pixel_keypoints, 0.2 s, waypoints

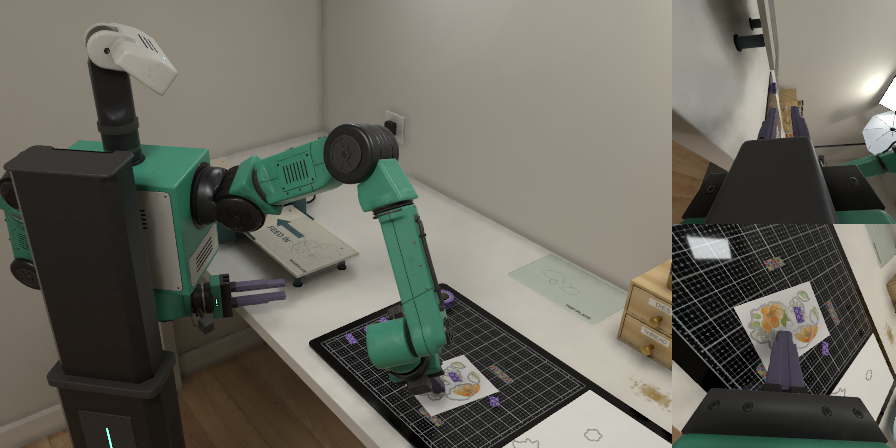R 178 284 1170, 42 47 78, 90 -31 -30, 0. L -116 134 1366, 98 -10 18, 0 -88 -48, 19. Camera 841, 0 -87 -49

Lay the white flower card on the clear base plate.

R573702511590735511601731511 L379602503438588491438612491
